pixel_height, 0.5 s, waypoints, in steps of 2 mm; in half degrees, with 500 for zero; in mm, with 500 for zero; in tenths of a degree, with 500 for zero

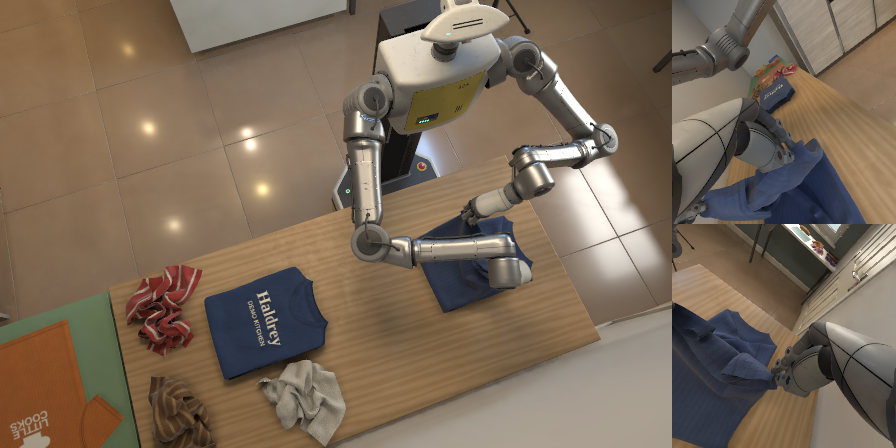R 492 1425 330, -14 99 -5, 93 15 33, 0, tips 18 46 133, 27 53 136, 6 50 134, -11 51 132. L 421 1425 529, -14 99 -5, 93 15 33, 1, tips 17 -42 135, 26 -59 136, 6 -59 135, -11 -54 132. Base. Camera 2459, 0 94 33, 100 0 0

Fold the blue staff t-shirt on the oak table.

R512274495495500513501t502517493i494487494m500496497 L482213495496500512499t503477491i496515494m500505498r500501500 B500500500
